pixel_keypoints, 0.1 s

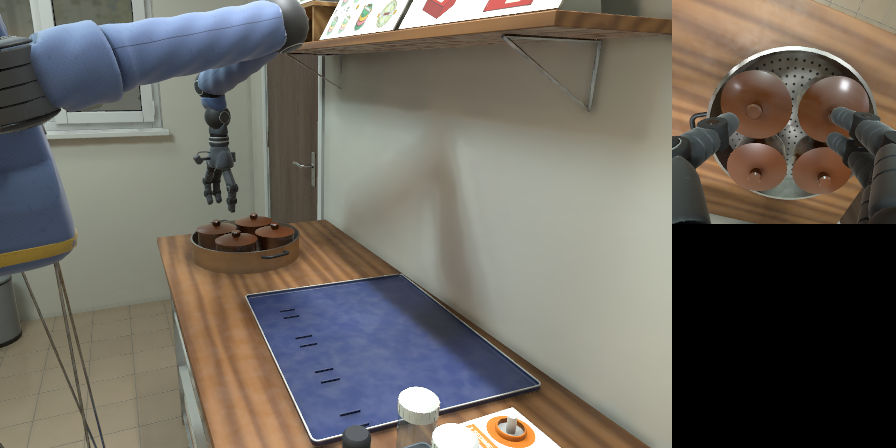R -358 -71 1572, -1 96 29, -62 -24 75, 98, tips 0 -60 177, 15 60 178, -15 60 178. Base. Camera 599, 2 -96 -29

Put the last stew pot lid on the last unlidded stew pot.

R375392507387454504369444509t500499500i500501500m500501500 B500500500
